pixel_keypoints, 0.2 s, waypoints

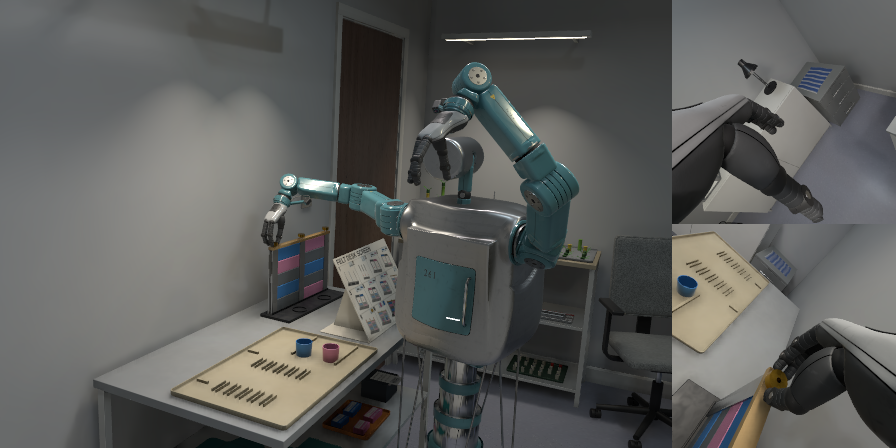R -223 64 2147, -4 98 18, -54 13 -83, 23, tips 15 27 124, 21 66 126, 4 64 126. L 197 -99 1241, -3 98 19, 70 -11 70, 96, tips 15 12 123, 21 -106 124, 4 -106 125. Base. Camera 750, 4 -98 -18

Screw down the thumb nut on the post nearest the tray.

R438476500440525495435525505t501513496i499491497m500497498 L597341500 B500500500
